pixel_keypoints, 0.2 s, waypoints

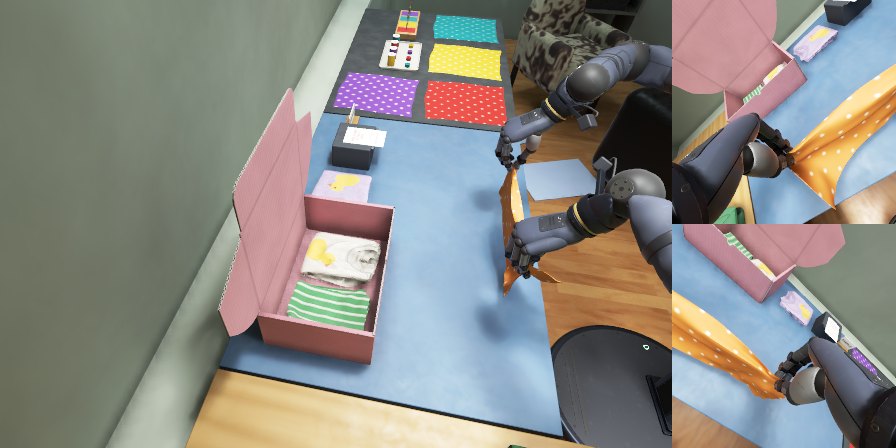R 412 -138 975, 10 68 72, -99 -3 16, 0, tips 15 40 124, 21 53 125, 5 53 125, -12 47 121, -28 49 109. L 357 68 786, 9 70 71, 96 12 -25, 0, tips 16 -40 125, 22 -54 126, 5 -52 125, -12 -47 122, -28 -49 109. Base. Camera 1588, -1 -68 -73

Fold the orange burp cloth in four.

R697345496691411495682411496t506537479i498481491m500488494r500500500l500501500 L717486494707556493696554494t505460477i497525488m500511495r500500500l500500500 B500500500
